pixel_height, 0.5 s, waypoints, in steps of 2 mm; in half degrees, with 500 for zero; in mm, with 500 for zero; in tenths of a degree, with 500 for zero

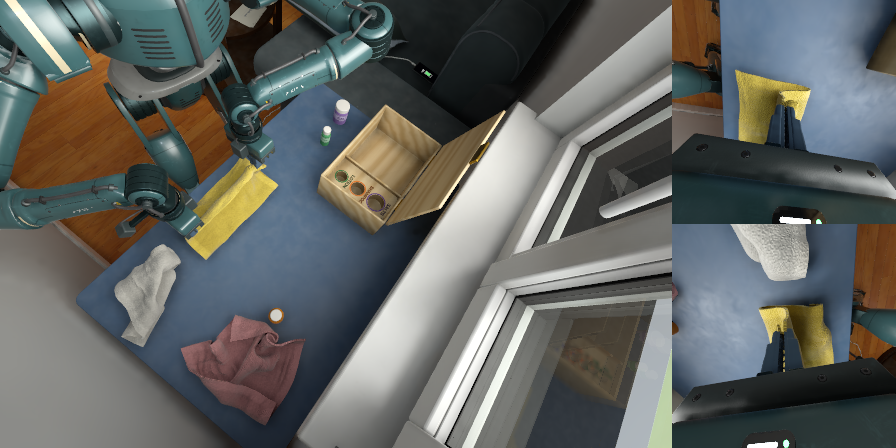R -222 743 226, 9 99 -7, -79 11 60, 4. L -87 741 418, 8 100 -5, 80 -9 -60, 2. Base. Camera 1576, 16 93 33, 99 -17 0

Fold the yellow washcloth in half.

R182224397498500498502 L245160398498501497498 B500500500
